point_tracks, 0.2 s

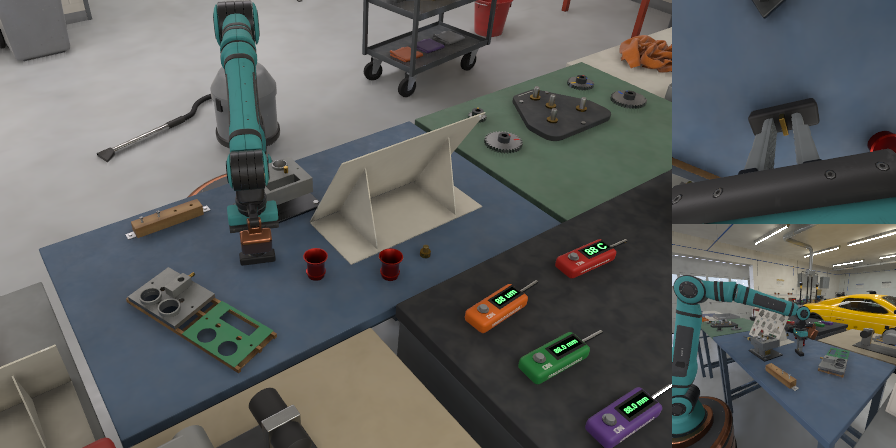R -189 58 1522, 1 78 62, 98 -12 14, 20. Base. Camera 1030, 0 -78 -62
0: (251.1, 207.3, 1.447)
1: (247.0, 248.6, 1.519)
2: (264.0, 246.5, 1.525)
base: (0.000, 0.000, 0.000)

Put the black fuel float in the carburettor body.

0: (251.0, 207.5, 1.448)
1: (247.0, 248.9, 1.520)
2: (264.0, 246.8, 1.525)
